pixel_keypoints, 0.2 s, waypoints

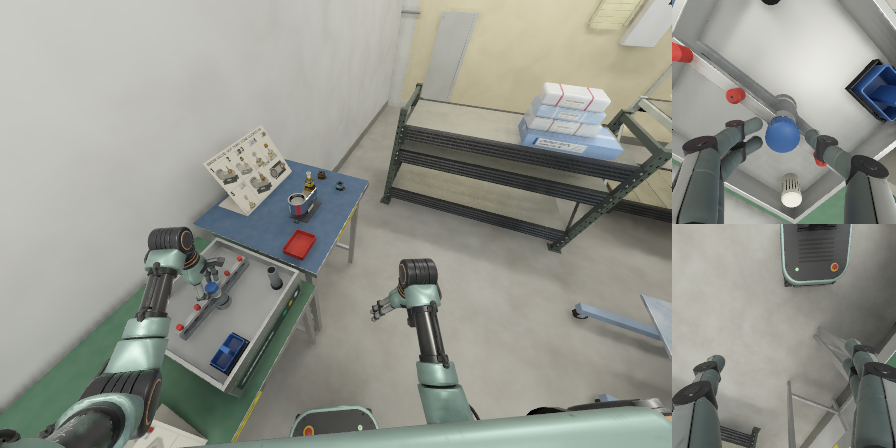R 190 274 708, 0 68 74, -100 5 -5, 126, tips 0 -75 146, 12 74 147, -12 74 147. L -400 201 729, -1 68 73, 21 72 -66, 46, tips 0 32 145, 12 -31 147, -12 -31 147. Base. Camera 1661, 0 -68 -74

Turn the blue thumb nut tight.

R569605500 L357562501379605504371580498t500500500i500500500m500500500 B500500500
